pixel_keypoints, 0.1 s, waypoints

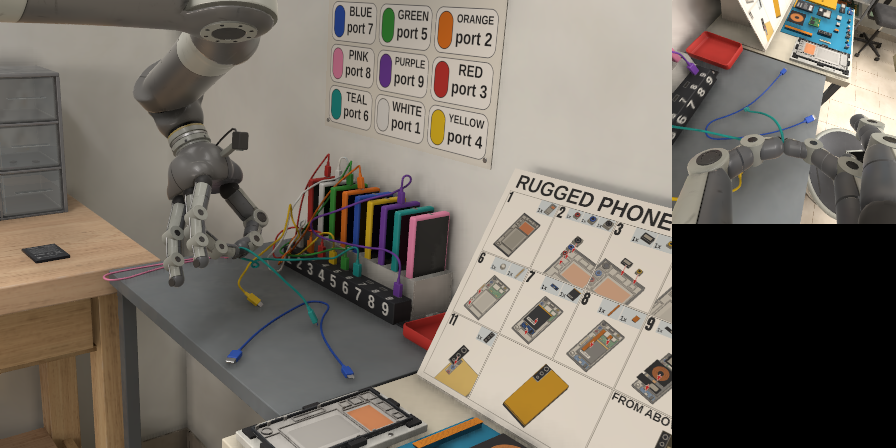R -141 44 1091, 41 88 -22, -63 10 -77, 0, tips 0 -12 158, 30 95 176, 0 8 160, -30 95 176. Base. Camera 473, 4 -96 -29

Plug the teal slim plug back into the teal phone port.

R376438504406547496395549498t500504498i500501500m500493497r500500500 B500500500
